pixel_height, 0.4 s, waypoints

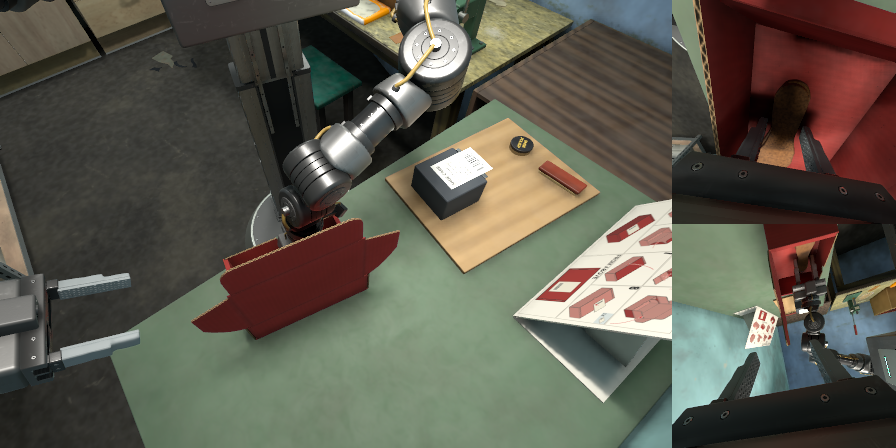R -281 421 154, 82 42 38, -43 1 90, 70. L -115 700 345, -19 98 -9, 42 0 -91, 46. Base. Camera 727, -4 84 54, 100 5 0

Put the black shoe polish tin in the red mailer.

R123308306500500500500 L317231119500502498500 B500500500
